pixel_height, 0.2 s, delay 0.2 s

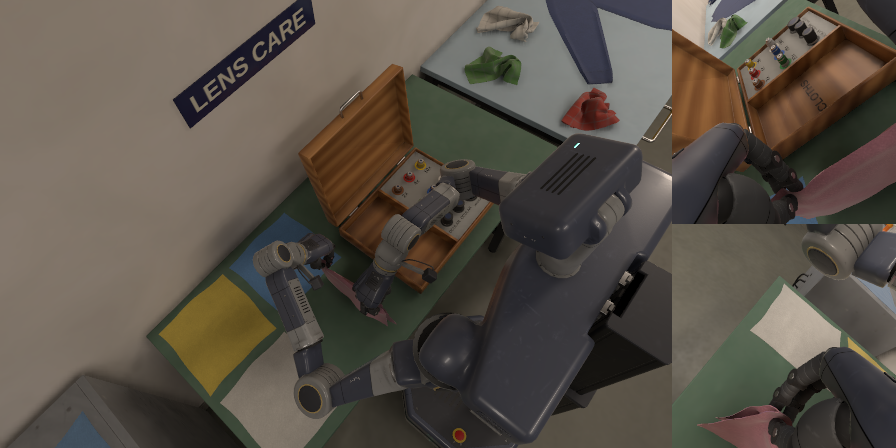R -14 1085 351, 0 100 0, -66 0 -75, 0, tips 16 40 122, 24 54 124, 6 53 123, -10 43 56, -22 42 51. L -150 1085 471, 0 100 -1, -66 0 -75, 0, tips 14 -41 123, 24 -51 125, 6 -61 124, -10 -43 56, -22 -42 51. Base. Camera 1224, -9 87 48, 99 11 0

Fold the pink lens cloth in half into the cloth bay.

R376296148500500500500t500502499i500499499m500499500r500500500l500500500 L323255149501500501500t503495498i498505498m500500500r500500500l501500500
